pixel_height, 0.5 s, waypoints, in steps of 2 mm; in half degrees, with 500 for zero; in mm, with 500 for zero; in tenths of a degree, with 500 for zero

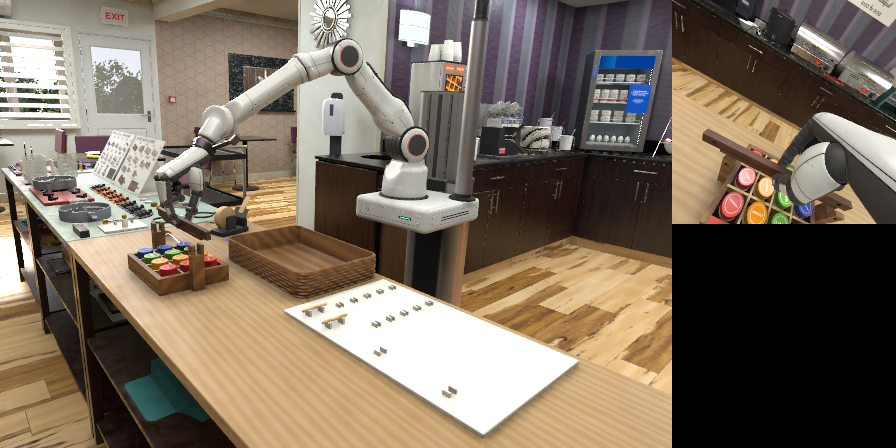R -396 304 1163, 5 99 -13, -79 -4 -61, 0, tips 21 52 176, 23 80 178, 9 64 89, -14 60 80, -31 60 72. Base. Camera 1248, 1 25 97, 100 -3 0

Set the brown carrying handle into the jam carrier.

R173220467500501501500t501513495i502487496m500500500r500501499l501500500 B500500500
